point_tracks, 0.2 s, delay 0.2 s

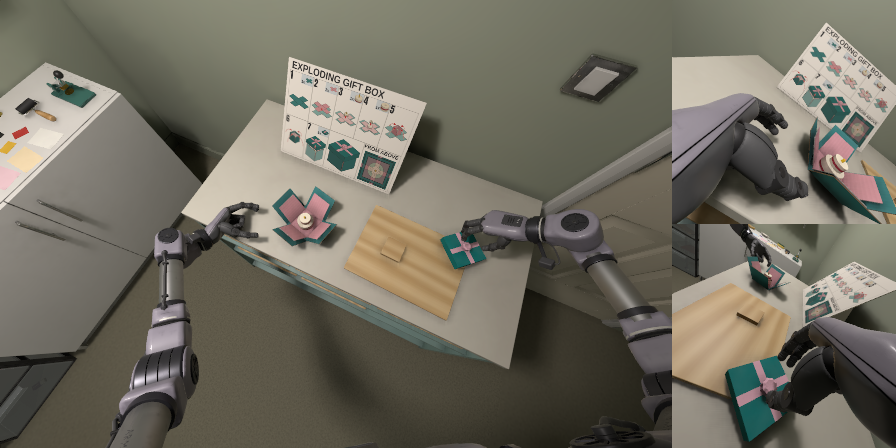R 393 50 749, -14 42 90, -83 -54 12, 45, tips 15 17 124, 23 77 125, 5 77 126, -11 40 66, -27 37 60. L -251 -9 819, 94 5 35, 12 89 -45, 78, tips 15 0 125, 25 -93 125, 5 -94 125, -11 -40 66, -27 -37 60. Base. Head -10 68. Camera 804, 0 -38 -93
0: (505.4, 222.8, 0.642)
1: (485.2, 247.1, 0.746)
2: (464.5, 234.6, 0.753)
3: (0.015, 0.017, 0.124)
4: (0.023, 0.077, 0.125)
5: (0.005, 0.077, 0.126)
6: (-0.011, 0.040, 0.066)
7: (-0.027, 0.037, 0.060)
10: (210.2, 217.8, 0.777)
11: (252.8, 234.6, 0.797)
12: (253.4, 206.4, 0.841)
13: (0.015, 0.000, 0.125)
14: (0.025, -0.093, 0.125)
15: (0.005, -0.094, 0.125)
16: (-0.011, -0.040, 0.066)
17: (-0.027, -0.037, 0.060)
base: (0.000, 0.000, 0.000)
head: (-0.175, 1.186)

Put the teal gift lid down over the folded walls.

0: (500.9, 224.4, 0.658)
1: (482.6, 248.0, 0.761)
2: (462.2, 235.8, 0.770)
3: (0.015, 0.016, 0.125)
10: (210.3, 217.6, 0.777)
11: (252.9, 234.5, 0.797)
12: (253.6, 206.2, 0.841)
13: (0.015, 0.000, 0.124)
14: (0.025, -0.094, 0.125)
17: (-0.027, -0.038, 0.060)
